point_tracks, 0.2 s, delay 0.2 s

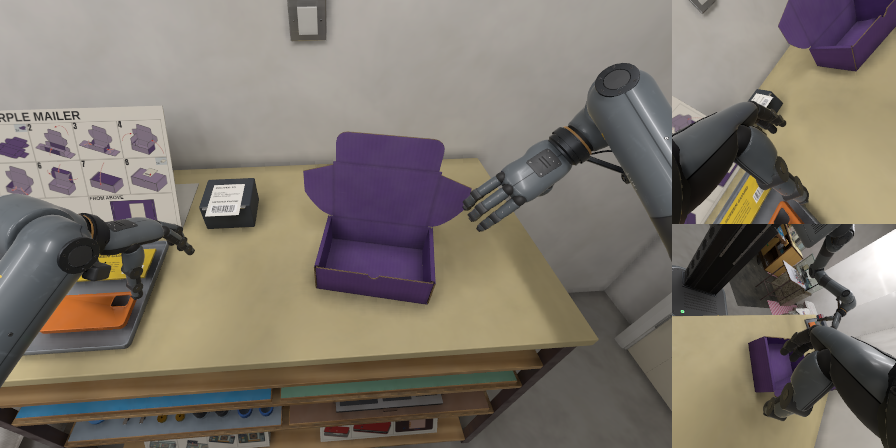R 294 -23 606, -21 47 86, -84 36 -40, 75, tips 16 1 123, 28 92 125, 6 93 125, -17 92 121. L -315 80 599, -1 70 71, -43 64 -64, 96, tips 16 10 123, 29 -103 124, 6 -104 125, -18 -104 121. Base. Camera 1443, 0 -71 -70
0: (545.0, 171.1, 0.503)
1: (511.8, 201.9, 0.625)
2: (478.3, 219.8, 0.587)
3: (0.016, 0.001, 0.123)
4: (0.028, 0.092, 0.125)
5: (0.006, 0.093, 0.125)
6: (-0.017, 0.092, 0.121)
10: (132.4, 219.9, 0.514)
11: (134.7, 291.8, 0.562)
12: (183.9, 245.2, 0.636)
13: (0.016, 0.010, 0.123)
14: (0.029, -0.103, 0.124)
15: (0.006, -0.104, 0.125)
16: (-0.018, -0.104, 0.121)
base: (0.000, 0.000, 0.000)

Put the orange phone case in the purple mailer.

0: (544.8, 171.2, 0.503)
1: (511.7, 202.0, 0.625)
2: (478.2, 219.9, 0.588)
3: (0.017, 0.002, 0.123)
5: (0.006, 0.092, 0.125)
6: (-0.016, 0.092, 0.121)
10: (77.3, 230.0, 0.498)
11: (95.4, 306.5, 0.541)
12: (135.1, 252.5, 0.623)
13: (0.017, 0.009, 0.123)
14: (0.029, -0.102, 0.125)
15: (0.006, -0.103, 0.125)
